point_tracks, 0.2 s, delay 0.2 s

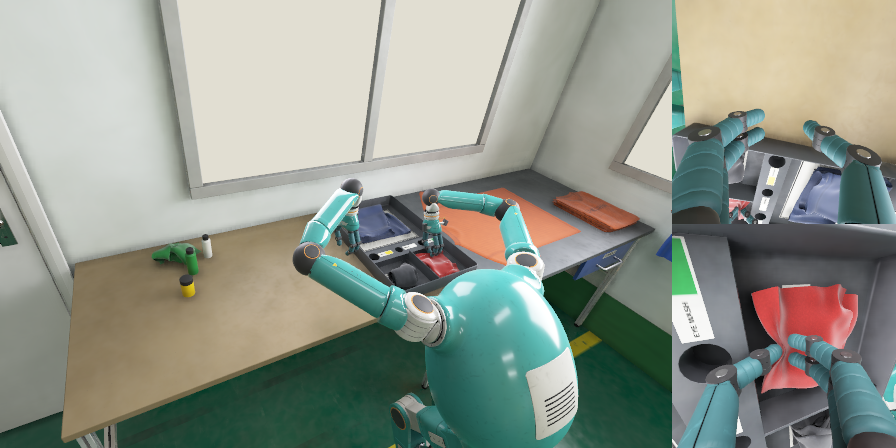R 402 118 1497, 8 96 28, 47 21 -86, 6, tips 0 -11 144, 12 12 146, -12 12 146. L 32 80 1290, -8 83 55, -63 -47 61, 42, tips 0 30 146, 12 -29 147, -12 -29 147. Base. Camera 1727, 8 -83 -55
0: (430.6, 223.7, 1.464)
1: (428.7, 250.3, 1.508)
2: (433.0, 252.0, 1.486)
3: (0.000, -0.011, 0.144)
4: (0.012, 0.012, 0.146)
5: (-0.012, 0.012, 0.146)
10: (347.2, 217.4, 1.224)
11: (338.3, 240.9, 1.309)
12: (349.6, 249.7, 1.271)
13: (0.000, 0.030, 0.146)
14: (0.012, -0.029, 0.147)
15: (-0.012, -0.029, 0.147)
base: (0.000, 0.000, 0.000)

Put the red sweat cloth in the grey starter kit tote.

0: (431.1, 223.0, 1.460)
1: (426.0, 248.0, 1.520)
2: (434.0, 251.9, 1.480)
3: (0.000, -0.029, 0.146)
4: (0.012, 0.020, 0.147)
5: (-0.012, 0.020, 0.147)
10: (347.2, 217.4, 1.224)
11: (338.3, 240.9, 1.310)
12: (349.6, 249.7, 1.271)
13: (0.000, 0.031, 0.146)
